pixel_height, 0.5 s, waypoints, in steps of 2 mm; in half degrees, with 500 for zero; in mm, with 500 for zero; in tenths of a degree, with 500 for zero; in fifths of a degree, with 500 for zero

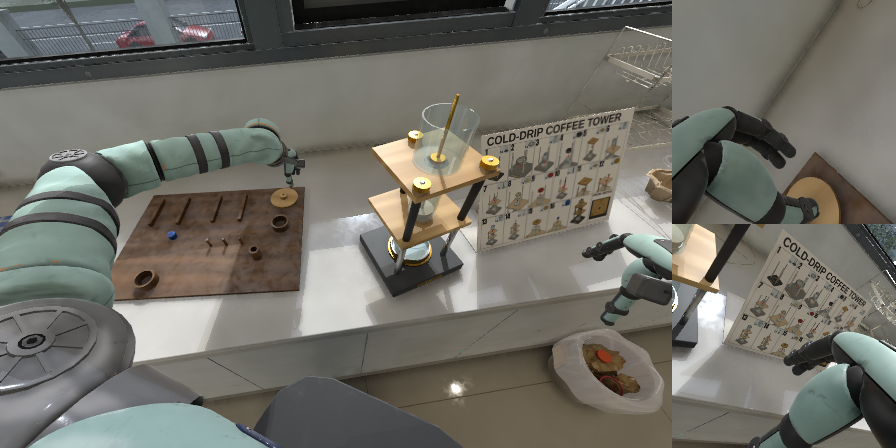R 341 330 159, 0 100 0, 38 0 93, 81, tips 13 -10 103, 18 89 104, 3 90 105. L -140 475 569, 1 100 0, -13 0 -99, 38, tips 12 -14 104, 20 -65 106, 5 -64 105. Base. Head 22 45. Camera 1384, -3 77 64, 100 4 0

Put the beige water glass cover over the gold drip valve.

R600282527t500500500 L280184429499489500499t500500500i500500500 B500500500
